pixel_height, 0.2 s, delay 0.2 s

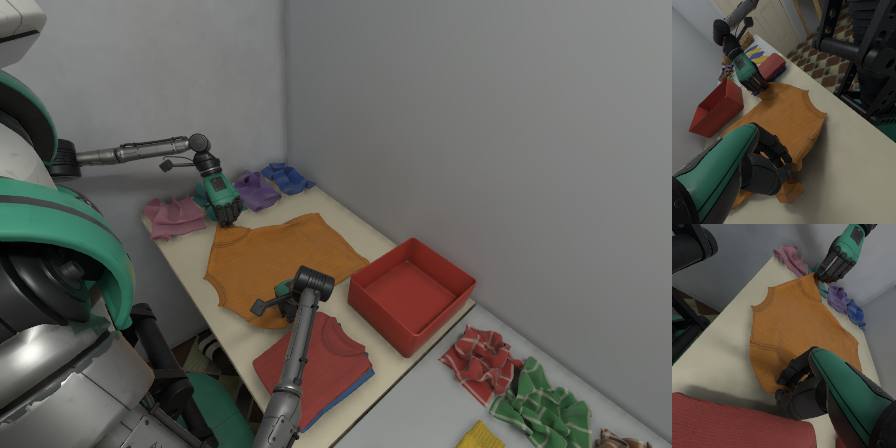R -61 668 453, 6 99 -9, -51 11 85, 0, tips 16 43 122, 20 58 124, 4 58 124, -13 55 122, -28 57 109. L -287 612 729, -3 100 4, -65 -5 76, 0, tips 16 -45 122, 20 -58 125, 4 -55 124, -13 -53 122, -28 -55 109. Base. Camera 707, 5 63 77, 100 -8 0

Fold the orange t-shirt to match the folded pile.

R288316039500500500499t501511495i500493498m500498500l500501500 L225224112509504508501t501490496i500509497m500502499r500500500l500500500 B500500500
